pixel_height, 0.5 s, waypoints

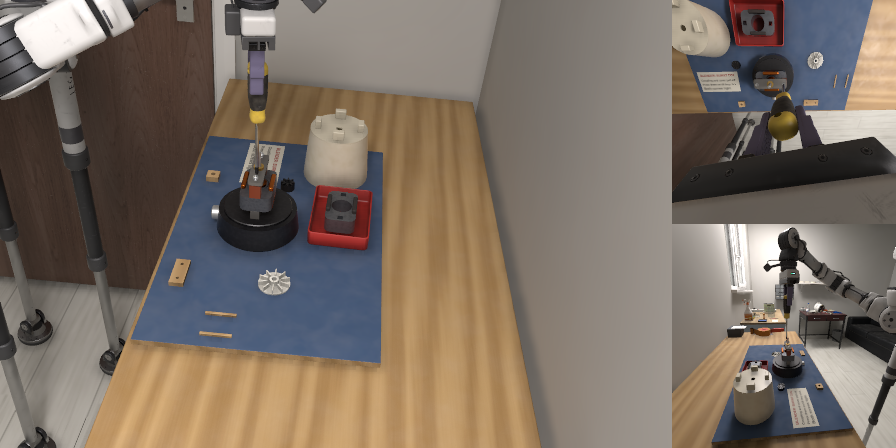R -85 501 990, 0 100 0, 15 0 -99, 32. Base. Camera 827, 5 61 79, 100 -8 0

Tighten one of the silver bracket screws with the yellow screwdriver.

R255086313500558500490 B500500500
